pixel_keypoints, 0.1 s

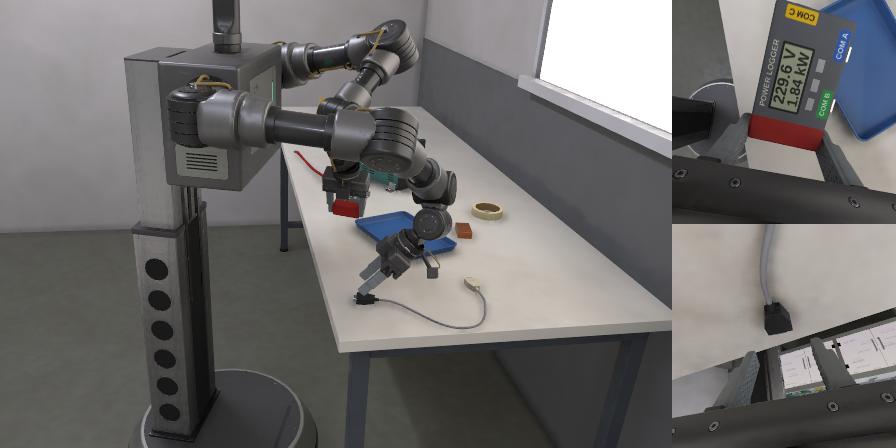R 67 132 1401, -69 64 34, -8 40 -91, 60. L 27 -39 1581, 2 68 73, 97 16 -18, 70. Base. Camera 1538, 4 -91 -40

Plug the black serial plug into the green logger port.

R566547505529583502527606509 L509425500524479500495472499
